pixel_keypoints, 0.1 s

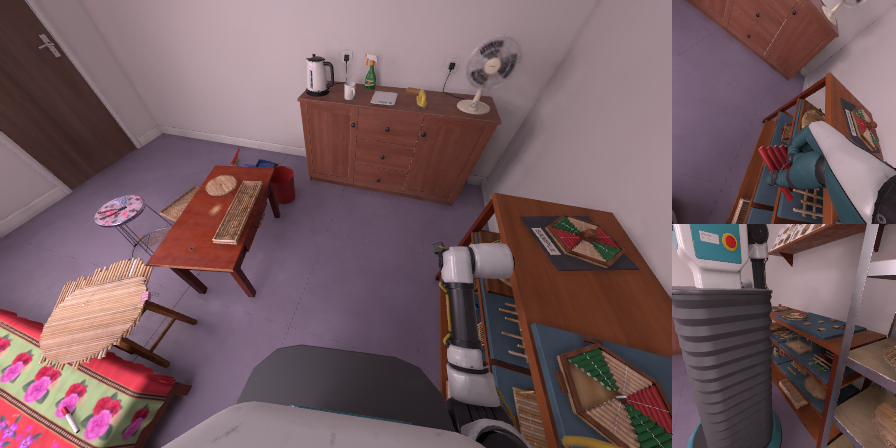R 367 165 675, 2 77 64, 48 -57 67, 0, tips 20 27 128, 20 41 64, 6 36 73, -13 107 121, -19 34 63. Base. Camera 1480, 0 -64 -77

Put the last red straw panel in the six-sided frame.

R639532470t498507499i500500500m500499501r501493502l500500499 B500500500
